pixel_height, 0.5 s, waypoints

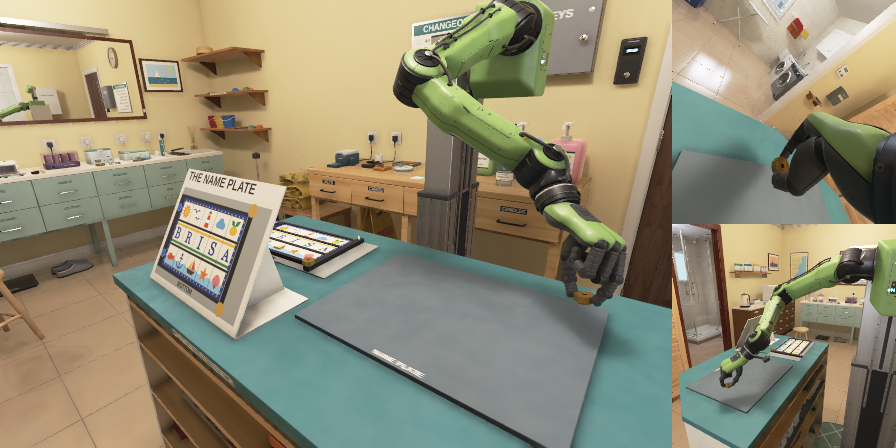R 373 284 478, -17 96 -24, 34 -17 -92, 11, tips 15 29 124, 16 65 125, 7 44 63, -11 42 56. Base. Camera 367, -1 32 95, 100 3 0

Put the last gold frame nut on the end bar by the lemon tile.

R542270058516526500489t501510497i501489497m500500500r500500500 B500500500
